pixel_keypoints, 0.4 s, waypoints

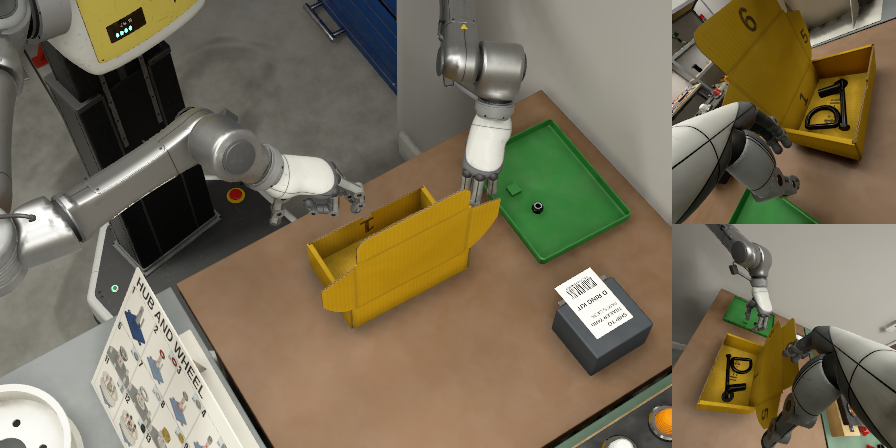R -33 -24 1578, 5 53 84, 99 -17 4, 104, tips 9 -10 133, 26 112 135, 7 113 135, -11 43 72. L 245 -67 1838, 5 53 85, 22 -83 51, 40, tips 14 -23 134, 26 -79 135, 7 -79 135, -11 -44 71. Base. Camera 1646, -5 -53 -85

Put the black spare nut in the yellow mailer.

R471406500437485500517465500t500500500i500500500m499500500 L684364515676405514680442515t500500500i500500500m500500500r500500500 B500500500
